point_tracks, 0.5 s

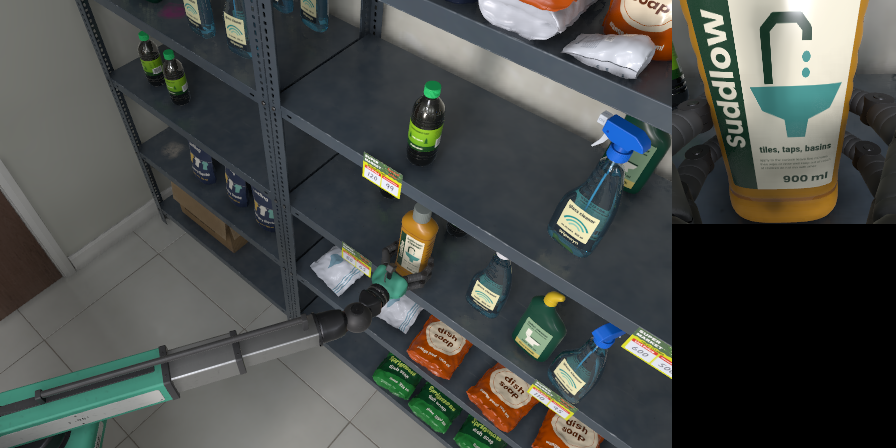R 208 85 1452, 64 -58 51, 77 51 -39, 79, tips 18 -49 146, 18 45 146, -18 46 146, -18 -50 146. Camera 1275, 1 -62 -79
0: (386.7, 283.6, 1.391)
1: (398.3, 245.3, 1.471)
2: (428.9, 265.1, 1.433)
3: (0.018, -0.049, 0.146)
4: (0.018, 0.045, 0.146)
5: (-0.018, 0.046, 0.146)
6: (-0.018, -0.050, 0.146)

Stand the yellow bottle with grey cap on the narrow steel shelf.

0: (386.9, 281.7, 1.383)
1: (401.1, 243.2, 1.455)
2: (427.4, 259.9, 1.422)
3: (0.018, -0.013, 0.139)
4: (0.018, -0.006, 0.130)
5: (-0.018, -0.007, 0.129)
6: (-0.018, 0.004, 0.131)
